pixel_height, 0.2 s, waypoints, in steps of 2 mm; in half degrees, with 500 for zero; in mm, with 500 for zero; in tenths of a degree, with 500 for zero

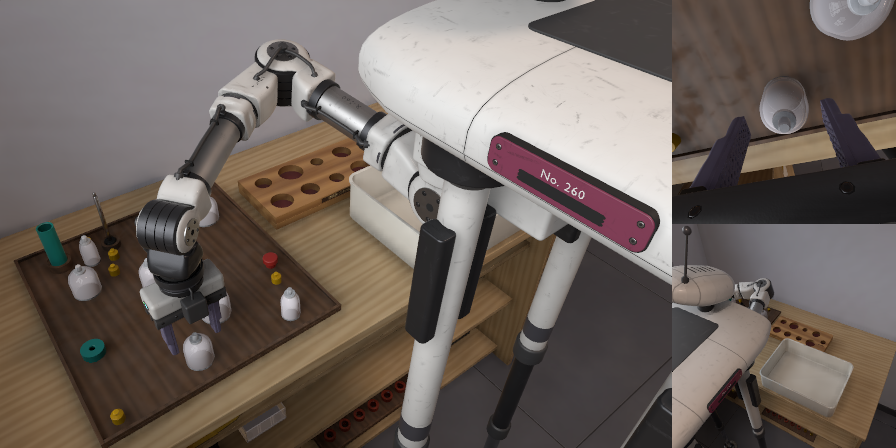R -217 696 553, 0 100 0, 80 0 61, 62. Base. Camera 1528, 1 64 77, 100 -1 0

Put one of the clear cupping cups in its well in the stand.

R196343404500500500500 B500500500
